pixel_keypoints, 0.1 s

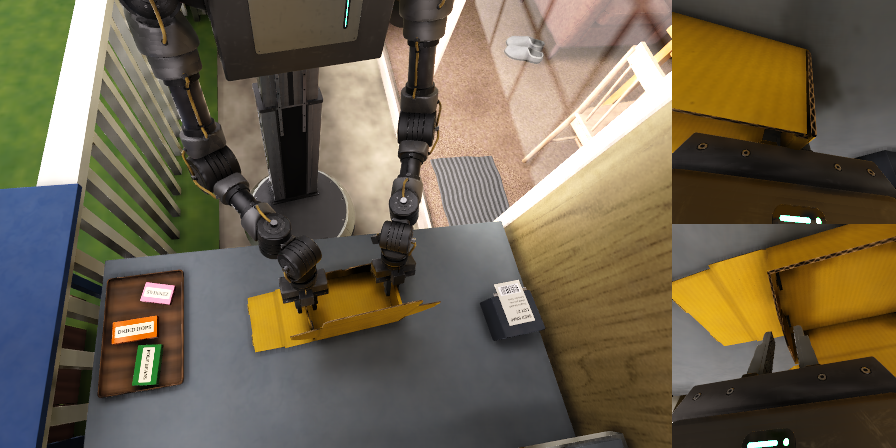R -76 213 931, 1 68 73, 97 -19 16, 28. L 156 190 1027, 3 76 65, 97 -18 17, 9. Base. Camera 1023, 8 -40 -91

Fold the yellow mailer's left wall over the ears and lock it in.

R449580472448626471462621469 L557554502557597500551599501 B500500500
